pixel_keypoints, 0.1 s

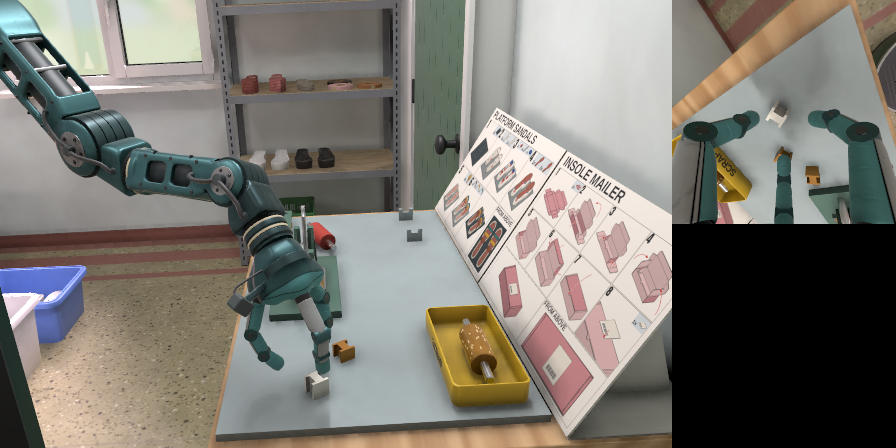R -39 171 784, 24 93 29, -50 -13 86, 67, tips 0 -41 152, 35 20 153, -38 22 152. Base. Camera 1413, -4 -93 -37

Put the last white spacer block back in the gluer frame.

R446569502484704504457675499i499500500m502499500 B500500500
